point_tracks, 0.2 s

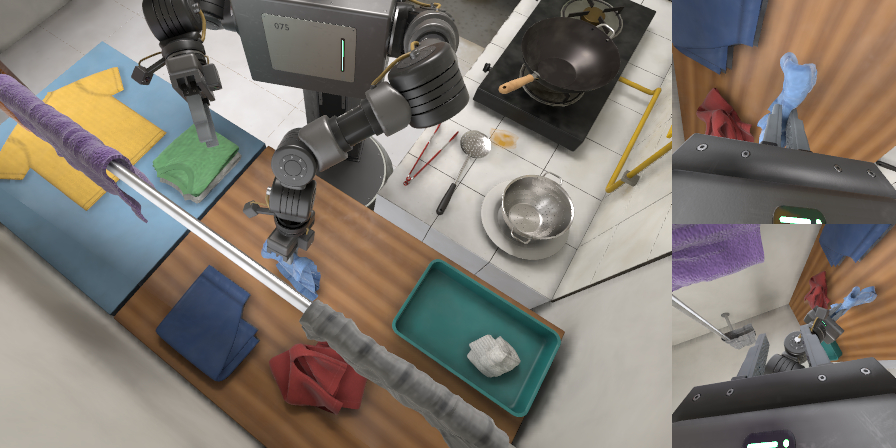R -219 -148 687, 26 96 6, -10 -3 99, 45. L -100 70 885, -12 58 81, 46 -69 56, 8. Base. Camera 1751, -1 -38 -93
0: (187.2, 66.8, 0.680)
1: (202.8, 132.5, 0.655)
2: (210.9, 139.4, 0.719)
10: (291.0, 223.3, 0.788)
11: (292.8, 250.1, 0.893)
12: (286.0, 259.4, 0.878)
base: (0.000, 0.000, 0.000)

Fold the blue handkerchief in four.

10: (296.8, 219.2, 0.813)
11: (297.5, 246.2, 0.917)
12: (291.9, 254.1, 0.903)
